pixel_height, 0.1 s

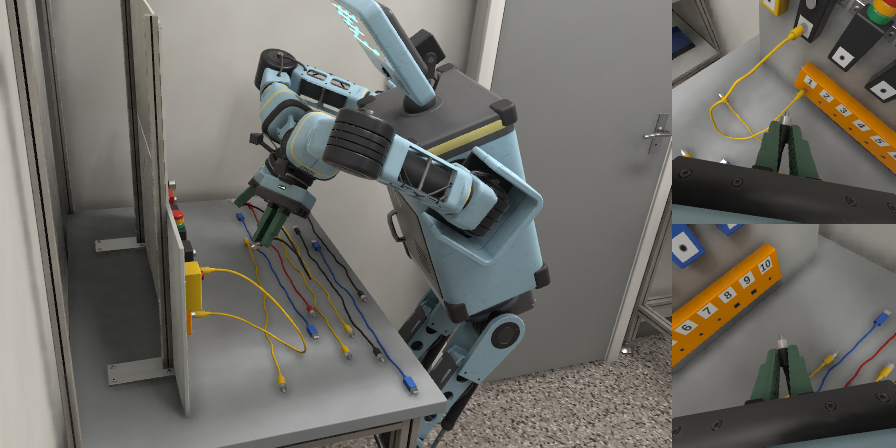R -180 682 1487, -65 74 13, 20 0 98, 12. L -103 630 1196, -41 76 -51, -78 -1 62, 13. Base. Camera 848, 3 44 90, 100 -7 0

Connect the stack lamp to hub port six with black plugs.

R243206169500477500488 L258232236500524500487 B500500500
